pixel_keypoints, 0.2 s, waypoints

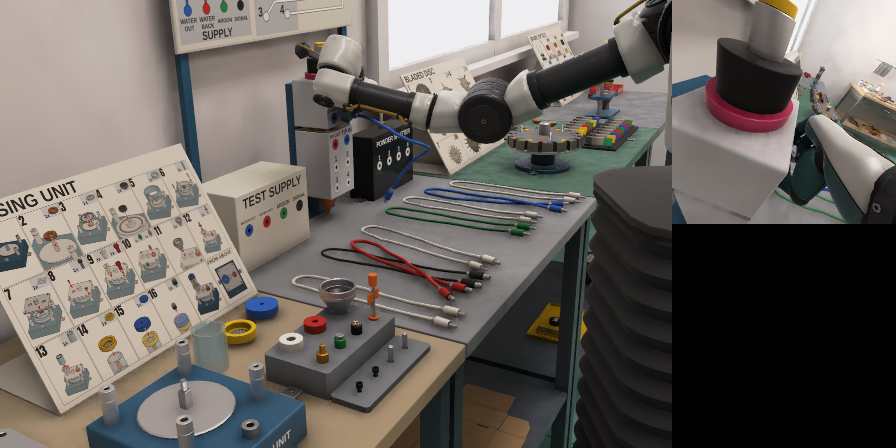R 37 -233 1575, -8 76 64, 55 -50 67, 2, tips 15 35 105, 18 60 108, 6 45 63, -10 43 55, -22 42 50. Base. Camera 548, -4 -94 -34

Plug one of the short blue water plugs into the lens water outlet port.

R520263497511341494520331500t501490501i500508500m500498507r500497505l501497504 B500500499
